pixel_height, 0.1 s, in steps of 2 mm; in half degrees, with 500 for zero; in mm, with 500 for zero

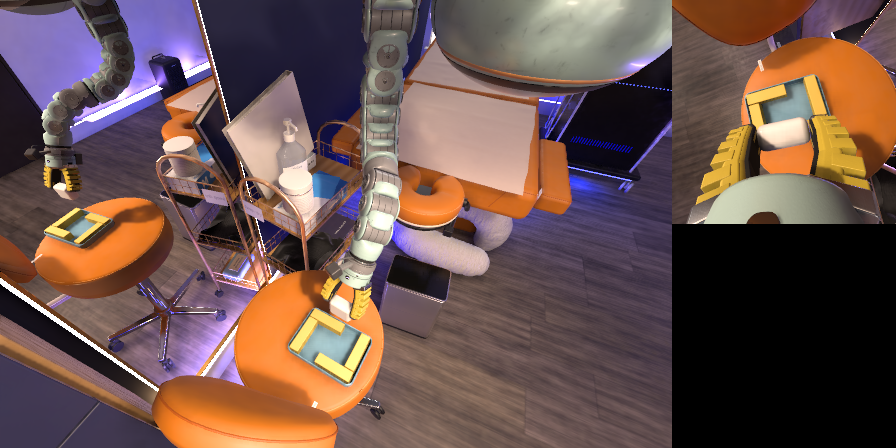R 15 607 338, -33 85 -42, -80 -1 60, 52. Camera 1389, 0 72 69, 100 0 0

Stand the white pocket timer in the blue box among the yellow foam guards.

R341307380500500500490
